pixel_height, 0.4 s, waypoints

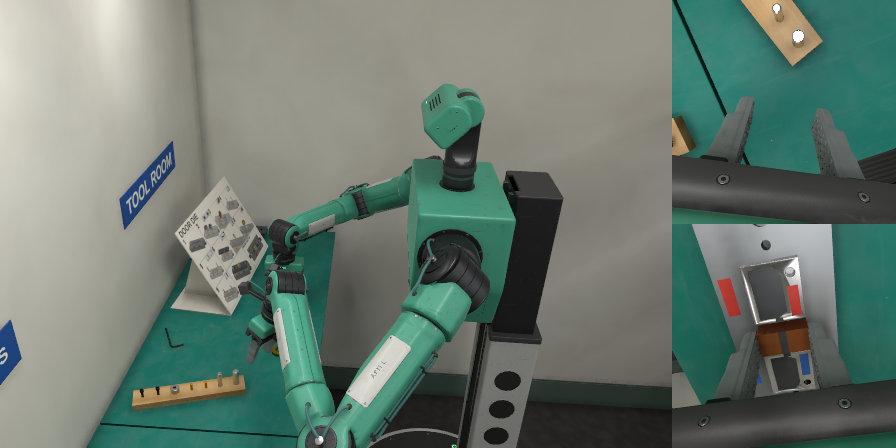R -129 1021 1487, 0 100 1, -100 0 6, 39. L -157 917 1090, -32 94 8, 57 13 81, 49. Base. Camera 1071, 1 46 89, 100 -3 0

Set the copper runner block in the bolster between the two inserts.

R284294046500500500490 L258351154 B500500500
